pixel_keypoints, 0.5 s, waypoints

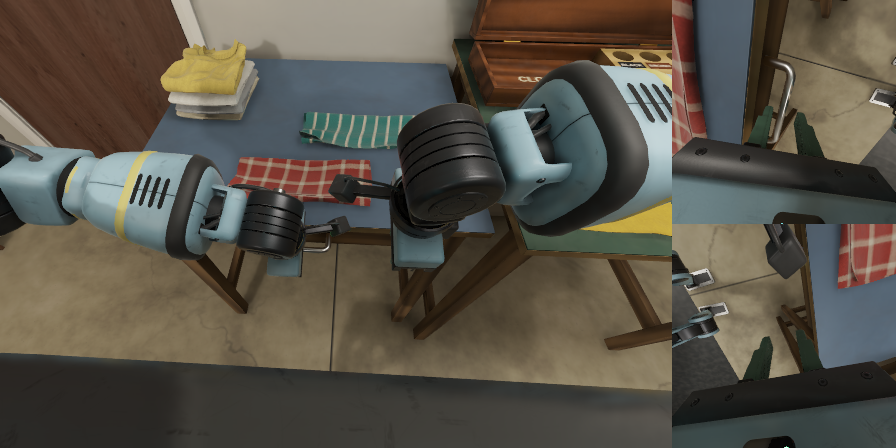R 92 31 420, 2 37 93, 5 -93 37, 34. L -76 49 548, 1 22 97, -4 97 -22, 31. Base. Head 3 57. Camera 1228, 0 -54 -84

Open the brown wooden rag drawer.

R581480499562556500560504499 L451519563461555549463518549 B500500500 E500498
